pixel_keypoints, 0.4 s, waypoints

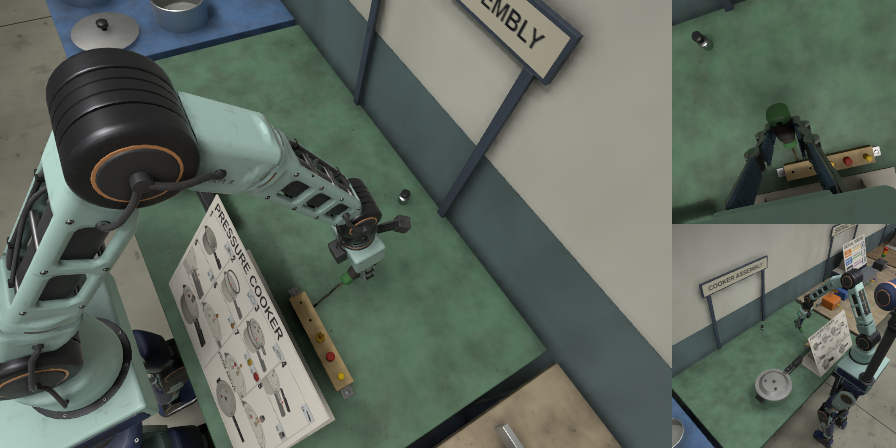R 53 86 867, 10 39 92, 49 78 -39, 31. Base. Camera 1767, 10 -49 -86

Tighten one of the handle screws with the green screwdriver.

R487541408476567412487597413 B500500500
